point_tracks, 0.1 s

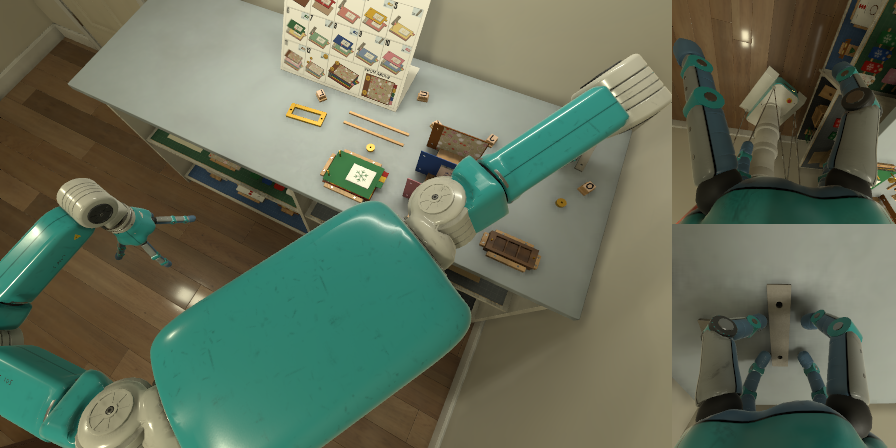R 614 -208 919, 6 35 94, -27 -90 35, 53, tips 0 -33 123, 33 0 123, 0 33 123, -32 0 123. L -424 35 777, 6 34 94, -48 -81 32, 124, tips 0 69 123, 92 0 112, 0 -69 123, -93 0 111. Base. Camera 845, -6 -34 -94
0: (580.6, 121.8, 0.807)
1: (559.9, 159.8, 0.906)
2: (546.9, 138.6, 0.932)
3: (0.000, -0.033, 0.123)
4: (0.033, 0.000, 0.123)
5: (0.000, 0.033, 0.123)
6: (-0.032, 0.000, 0.123)
10: (123.1, 220.3, 0.665)
11: (147.8, 213.3, 0.801)
12: (166.5, 263.4, 0.754)
13: (0.000, 0.069, 0.123)
14: (0.092, 0.000, 0.112)
15: (0.000, -0.069, 0.123)
16: (-0.093, 0.000, 0.111)
base: (0.000, 0.000, 0.000)

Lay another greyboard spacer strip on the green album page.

0: (581.2, 123.7, 0.807)
1: (560.2, 161.4, 0.906)
2: (547.5, 140.2, 0.932)
10: (123.1, 220.3, 0.665)
11: (147.8, 213.4, 0.801)
12: (166.5, 263.4, 0.754)
13: (0.000, 0.068, 0.123)
14: (0.096, 0.000, 0.108)
16: (-0.096, 0.000, 0.108)
